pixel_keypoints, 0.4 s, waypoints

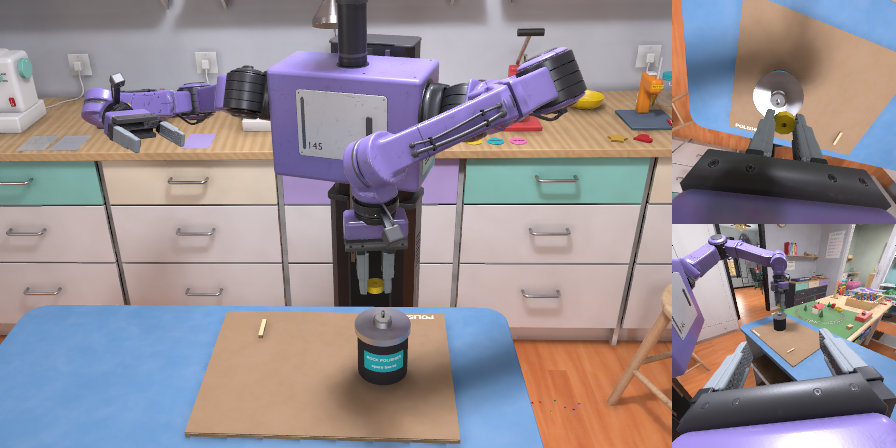R -356 -165 1351, 72 41 -55, -67 20 -72, 94. L 63 94 1081, 3 88 47, -100 5 -3, 27. Camera 773, -3 -88 -47

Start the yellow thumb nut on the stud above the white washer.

R289346500346371500297380500 L546488493539590493551587494
